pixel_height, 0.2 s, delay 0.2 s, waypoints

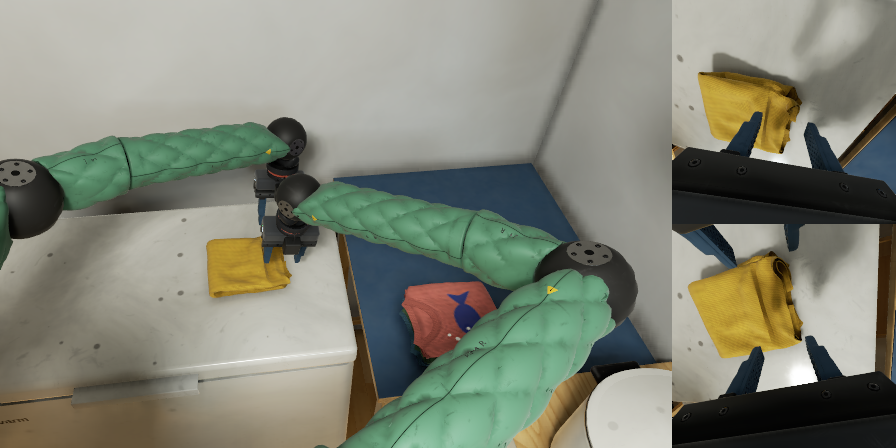R -95 853 708, -22 97 12, 96 19 20, 56. L -118 853 822, -14 97 -19, 96 18 20, 56. Camera 945, 2 73 69, 100 -3 0

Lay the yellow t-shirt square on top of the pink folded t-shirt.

R282270042 L276232042500500501500
